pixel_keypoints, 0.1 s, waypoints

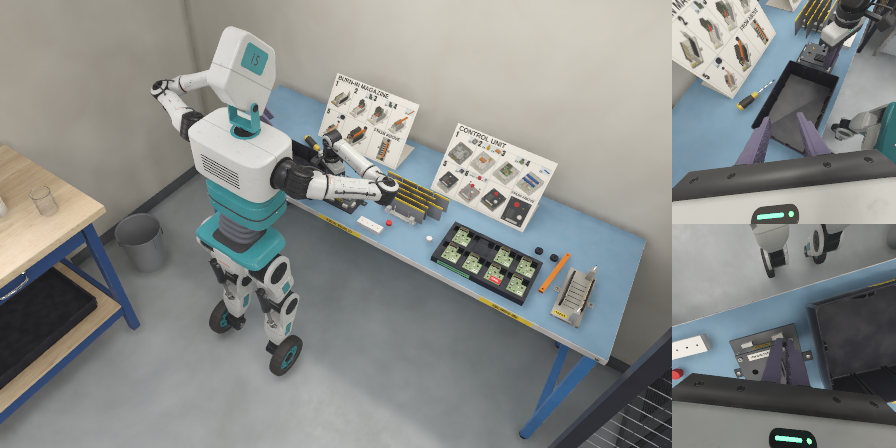R -22 -144 2079, -3 67 74, -53 -64 56, 8. L -271 -423 2059, 54 56 62, 0 74 -67, 48. Base. Camera 1505, 4 -67 -74

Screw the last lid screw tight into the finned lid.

R494413501493448503493444500 L414313500433352500434337500 B500500500
